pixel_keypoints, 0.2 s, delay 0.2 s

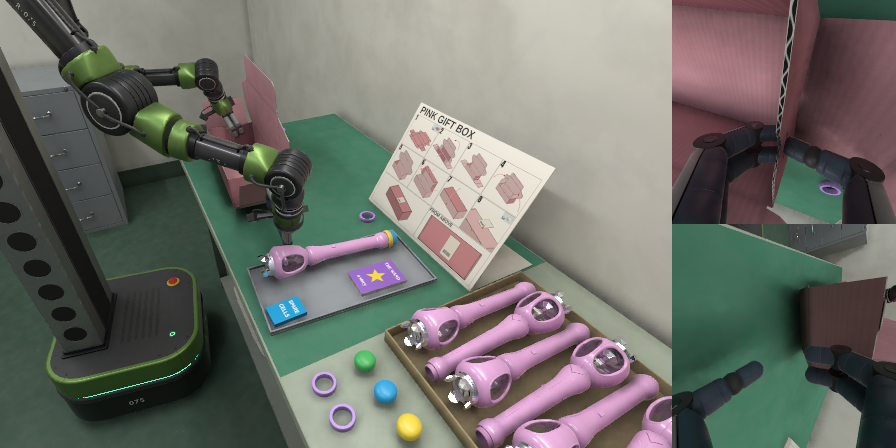R -145 -21 984, -32 3 95, -23 -97 -5, 40, tips 0 -29 129, 12 28 131, -12 28 131. L -339 -306 1413, 40 80 46, -38 -31 87, 0, tips 0 7 126, 12 -5 130, -12 -6 129. Base. Camera 628, 0 -81 -58

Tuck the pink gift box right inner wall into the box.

R435426571430455563424417563t500500500i500500500m500500500 L385324503403371503404372503t500495500i500515486m500510496 B500500500
